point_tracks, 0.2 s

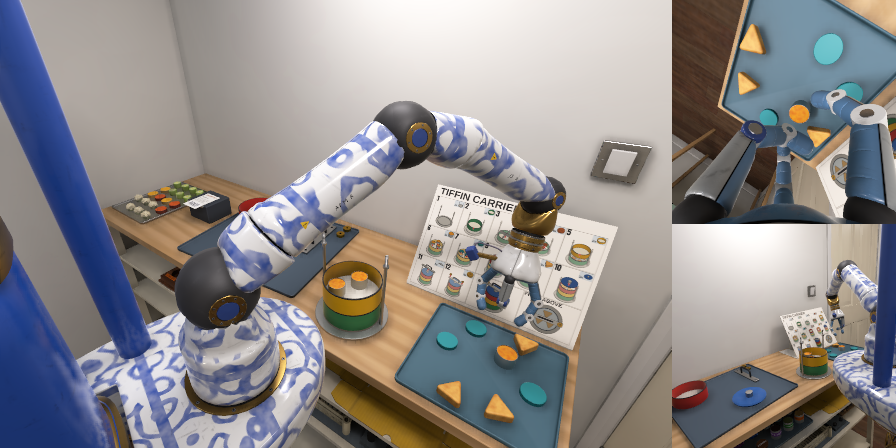R 334 185 693, -20 95 26, 59 -10 81, 54, tips 0 23 114, 36 20 146, -36 21 146. Base. Camera 648, 0 -87 -50
0: (517.4, 259.7, 0.662)
1: (494.0, 319.3, 0.663)
2: (501.2, 308.0, 0.723)
3: (0.000, 0.023, 0.114)
4: (0.036, 0.020, 0.146)
5: (-0.036, 0.021, 0.146)
base: (0.000, 0.000, 0.000)

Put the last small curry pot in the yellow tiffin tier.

0: (525.2, 280.2, 0.676)
1: (505.8, 340.0, 0.673)
2: (509.3, 326.3, 0.736)
3: (0.000, 0.022, 0.112)
